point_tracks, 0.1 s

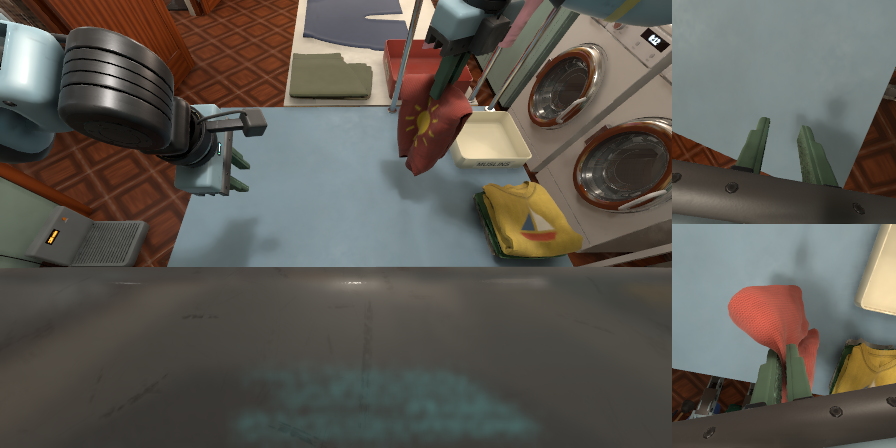R 188 -241 400, -3 43 90, 91 -37 21, 7. L -170 -86 402, 7 12 99, 0 99 -12, 31. Base. Head 0 63. Camera 1320, 0 -45 -89
0: (482.2, -1.1, 0.292)
1: (434.0, 90.2, 0.397)
2: (446.2, 86.5, 0.403)
10: (193.5, 143.5, 0.283)
11: (239.5, 189.0, 0.399)
12: (241.1, 161.2, 0.405)
base: (0.000, 0.000, 0.000)
head: (-0.001, 1.101)

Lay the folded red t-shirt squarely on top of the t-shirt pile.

0: (502.6, 1.6, 0.289)
1: (447.2, 91.4, 0.396)
2: (460.4, 89.3, 0.400)
10: (193.9, 144.0, 0.284)
11: (239.7, 189.3, 0.399)
12: (241.2, 161.7, 0.405)
